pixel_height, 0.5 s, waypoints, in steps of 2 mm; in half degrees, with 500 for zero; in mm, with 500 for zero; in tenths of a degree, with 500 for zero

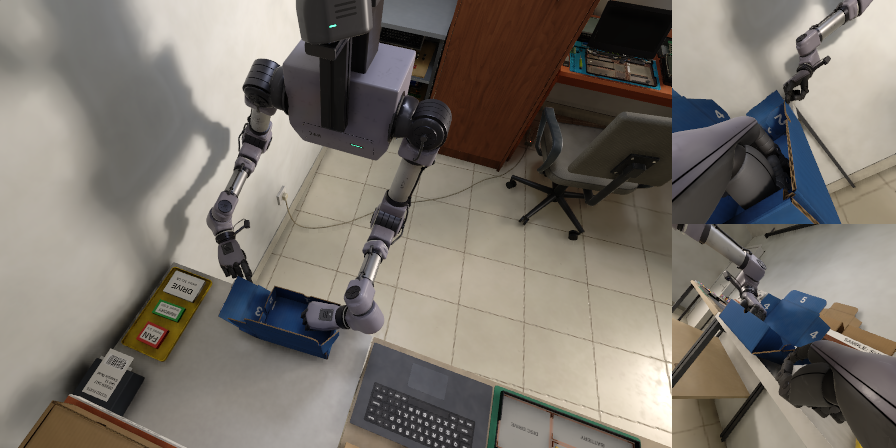R -282 1100 494, 24 81 -54, 33 -59 -74, 0, tips 33 78 94, 27 112 121, 5 40 64, -11 37 59, -27 36 54. L -58 1087 361, -32 94 7, 93 33 -18, 0, tips 21 -44 81, 21 -48 125, 5 -44 74, -11 -40 66, -27 -37 60. Base. Camera 1921, 1 84 54, 100 -1 0

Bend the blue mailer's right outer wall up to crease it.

R227274427523510509500t500500500i500498500m500500500r500500500l500500500 L311316414500500500500t500500500i501490502m500501500r500500500l500500500 B500500500
